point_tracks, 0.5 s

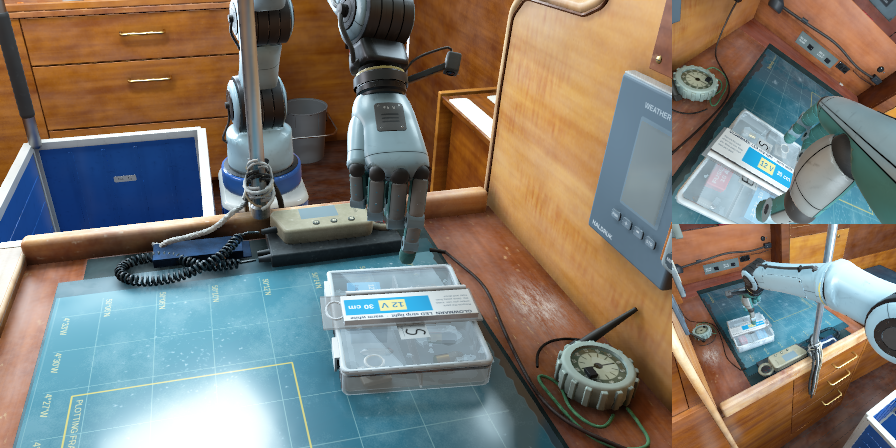R 79 5 774, 0 86 50, 10 50 -86, 57, tips 18 4 148, 18 106 149, 7 53 86, -12 49 75, -25 47 69. Camera 550, 0 -86 -51
0: (403.8, 137.0, 0.714)
1: (393.0, 212.1, 0.807)
2: (404.6, 243.9, 0.741)
3: (0.018, 0.004, 0.148)
4: (0.018, 0.106, 0.149)
5: (0.007, 0.053, 0.086)
6: (-0.012, 0.049, 0.075)
7: (-0.025, 0.047, 0.069)

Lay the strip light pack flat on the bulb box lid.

0: (398.5, 112.3, 0.717)
1: (388.3, 189.6, 0.812)
2: (399.4, 219.5, 0.745)
4: (0.018, 0.107, 0.149)
5: (0.007, 0.052, 0.088)
6: (-0.012, 0.048, 0.078)
7: (-0.025, 0.047, 0.071)
